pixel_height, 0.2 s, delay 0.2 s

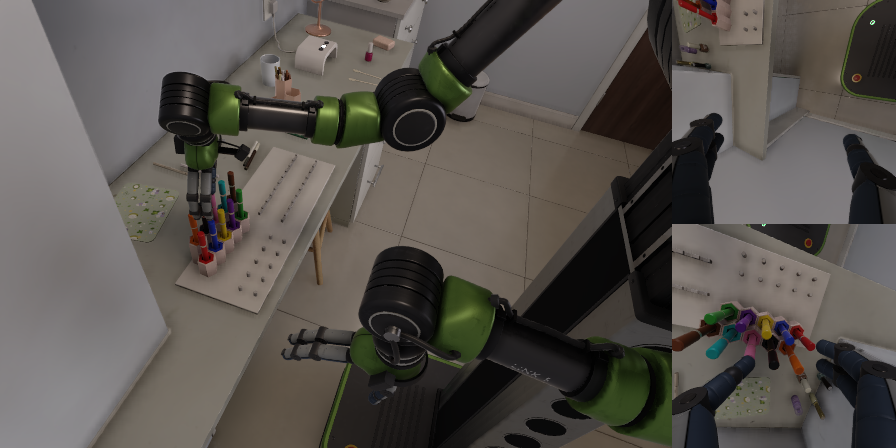R -189 608 579, 0 98 -17, 3 -17 -98, 66, tips 0 -40 145, 12 43 147, -12 43 147. L 62 578 234, -45 88 15, 84 47 -27, 126, tips 0 75 145, 12 -74 147, -12 -74 147. Base. Camera 785, 8 75 66, 99 -11 0

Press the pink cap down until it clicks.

R210205160498500499506t500494501i500500500m500500500 L335371207500500500500 B500500500
